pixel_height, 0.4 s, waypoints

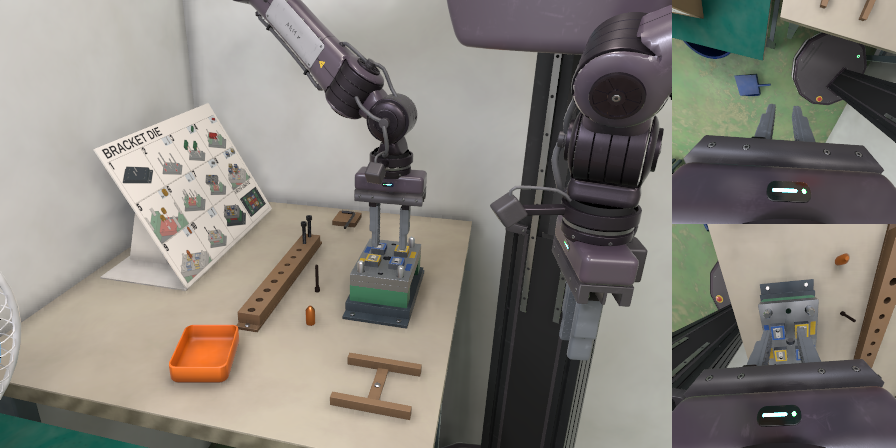R 86 404 868, 0 100 -2, -96 1 28, 36. L 247 347 496, -1 100 0, 14 0 99, 24. Camera 531, 0 39 92, 100 1 0

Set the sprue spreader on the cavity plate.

R310284072468500510500 L574337185500500500500
